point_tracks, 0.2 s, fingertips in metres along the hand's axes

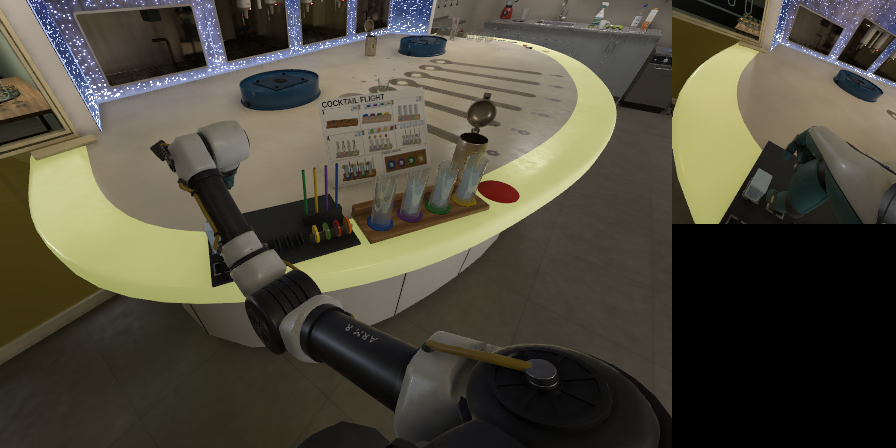R -301 -52 684, -24 79 57, -42 -61 68, 30, tips 15 15 125, 15 78 125, 6 44 74, -10 40 66, -21 39 60. Base. Head -35 41. Camera 595, 1 -74 -67
0: (209.3, 155.3, 0.616)
1: (211.2, 207.4, 0.667)
2: (208.7, 195.7, 0.701)
3 thumb: (0.015, 0.015, 0.125)
4 index: (0.015, 0.078, 0.125)
5 middle: (0.006, 0.044, 0.074)
6 ring: (-0.010, 0.040, 0.066)
7 little: (-0.021, 0.039, 0.060)
base: (0.000, 0.000, 0.000)
head: (-0.619, 0.722)

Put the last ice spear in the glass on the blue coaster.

0: (209.8, 158.5, 0.621)
1: (211.5, 210.0, 0.672)
2: (208.8, 198.3, 0.705)
head: (-0.617, 0.722)
